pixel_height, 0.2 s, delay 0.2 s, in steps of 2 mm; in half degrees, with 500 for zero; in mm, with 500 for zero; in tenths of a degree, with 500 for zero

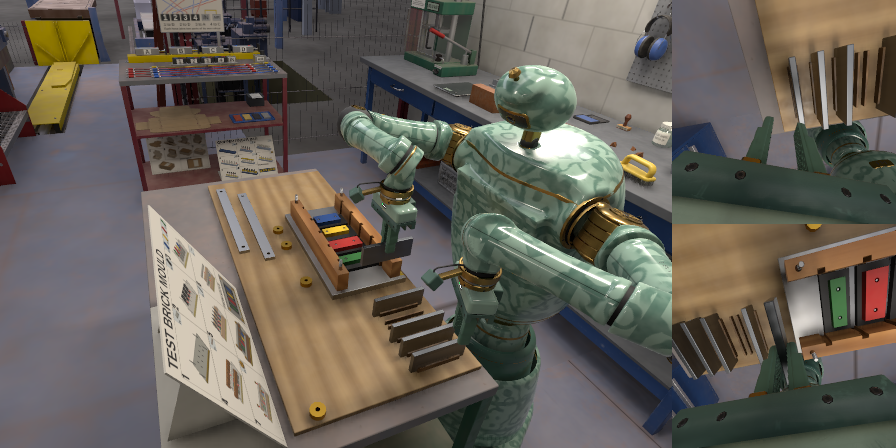R 145 549 773, 0 100 0, -39 0 92, 10. L 263 579 553, 0 100 -1, 2 1 100, 28. Base. Camera 1564, 3 54 84, 100 -5 0

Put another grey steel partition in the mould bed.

R365218514500500500497 L434318481500454500500 B500500500
